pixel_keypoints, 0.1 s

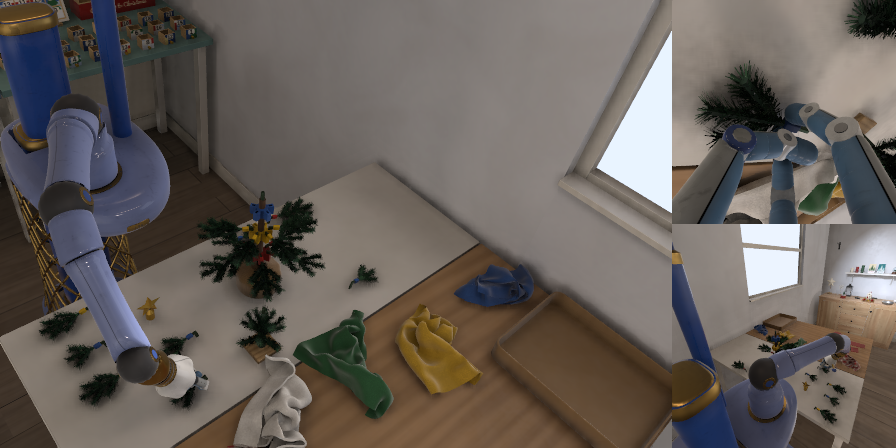R -314 358 1307, 21 40 89, 64 -75 18, 11, tips 0 20 119, 10 4 148, -9 3 148. Base. Camera 1211, 13 -72 -68

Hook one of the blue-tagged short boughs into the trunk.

R335720496356740496364727495t500500500i480496489m520495489 B500500500
